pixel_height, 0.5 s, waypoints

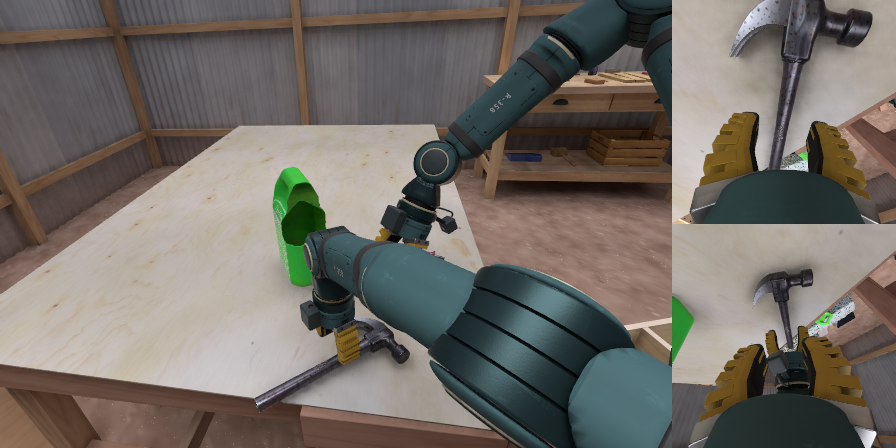R 82 389 511, -40 88 -24, 52 0 -85, 40. L -22 504 449, 0 100 0, 52 0 -85, 52. Camera 575, -2 50 87, 100 4 0

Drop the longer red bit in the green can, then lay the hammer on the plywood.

R390266186500500500498 L336359020500500500498
